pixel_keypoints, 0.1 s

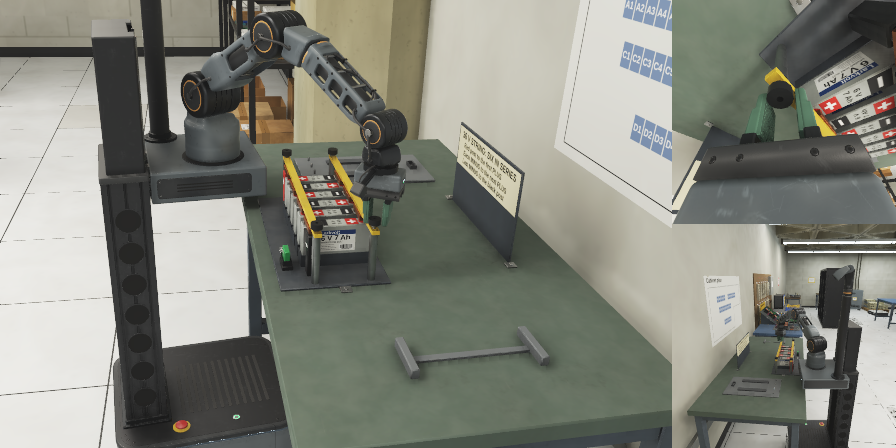R 85 -16 1449, -4 90 43, -96 -16 24, 28. Base. Camera 739, 4 -90 -42

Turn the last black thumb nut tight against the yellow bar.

R539409492547494492525488492 B500500501
